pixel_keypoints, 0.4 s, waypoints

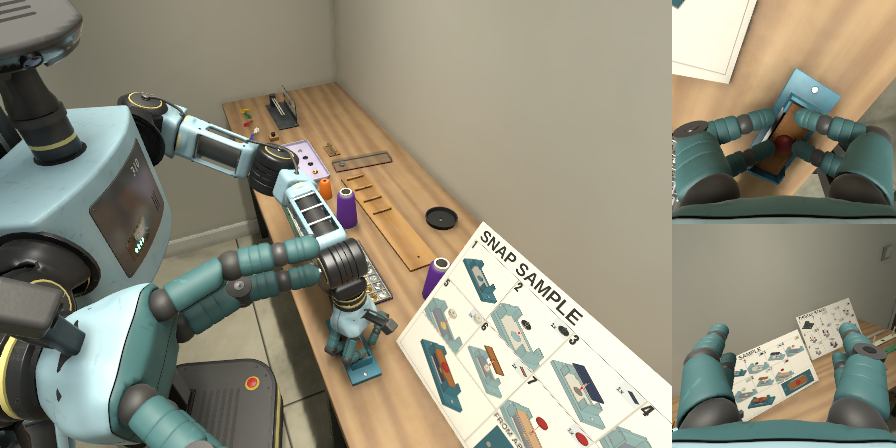R -23 80 231, 100 0 4, 3 81 -58, 112, tips 19 -66 131, 19 66 131, -19 66 131, -19 -66 131. L 49 239 753, 18 80 58, -64 54 -55, 15, tips 19 16 109, 19 -15 109, -19 -16 109, -19 16 109. Base. Camera 703, -4 -75 -66

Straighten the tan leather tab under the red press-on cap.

R255704501464556501456881500 L513608481514689474532657491t500511502i500488502m500490502r500511502 B500500500
